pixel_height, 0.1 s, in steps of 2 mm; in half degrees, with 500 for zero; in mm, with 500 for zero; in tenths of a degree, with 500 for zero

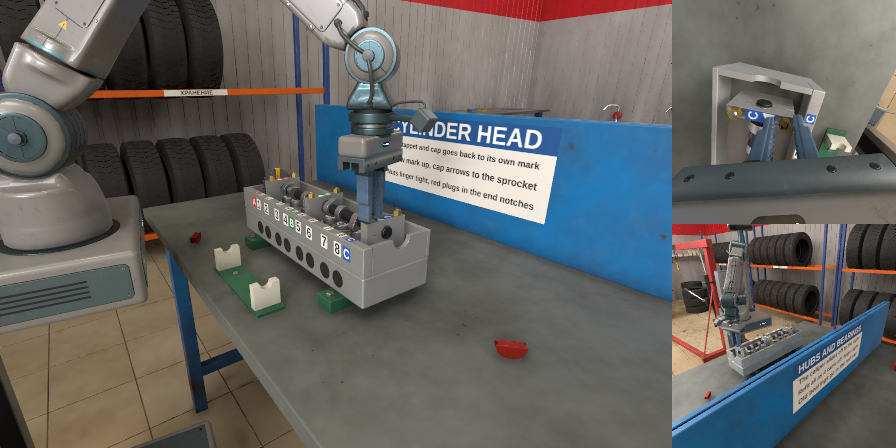R 54 187 574, 1 100 0, -61 1 -79, 21. Base. Camera 1156, 0 34 94, 100 1 0

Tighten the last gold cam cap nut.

R370210484499439500500 B500500500
